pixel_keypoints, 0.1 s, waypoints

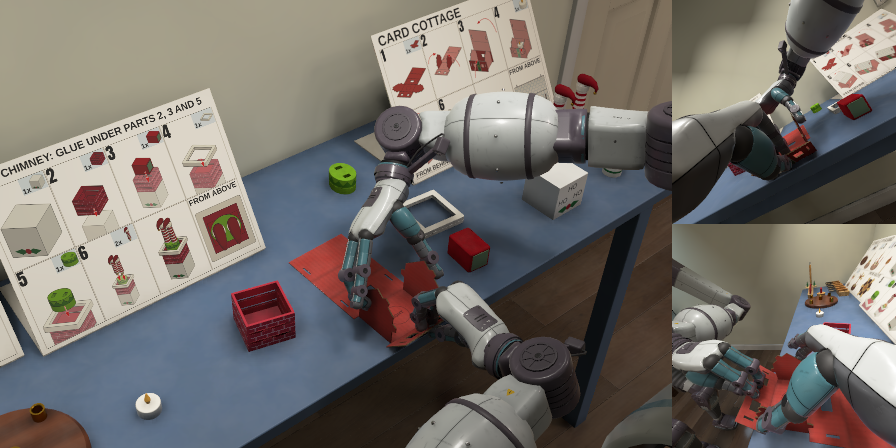R 103 95 1362, 35 94 5, -83 33 -46, 119, tips 31 -6 153, 32 149 144, 6 121 154. L 154 160 1337, -37 29 88, 49 87 -8, 0, tips 21 -50 153, 28 -66 154, 6 -67 154. Base. Camera 1021, 0 -77 -64

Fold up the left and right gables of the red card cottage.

R538482500596564500528610500t500500500i500501499m500500500 L629611502598652500591637501t506468486i500522490m500513493 B500500500
